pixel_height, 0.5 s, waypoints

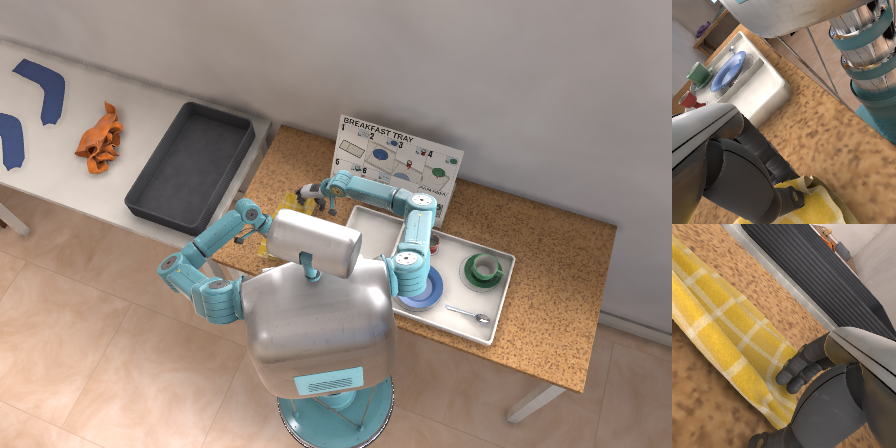R -160 1830 1013, -6 100 2, -93 -6 37, 54, tips 15 12 125, 21 80 125, 4 81 125. L -248 1803 820, 0 100 0, -93 0 37, 0, tips 12 -34 124, 18 -46 124, 4 -46 124. Base. Camera 1847, -4 89 45, 100 4 0

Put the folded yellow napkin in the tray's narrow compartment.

R309204013500500500501t500500500i500500500m500500500 L283251043499500499500t505482494i502512495m500504498 B500500500
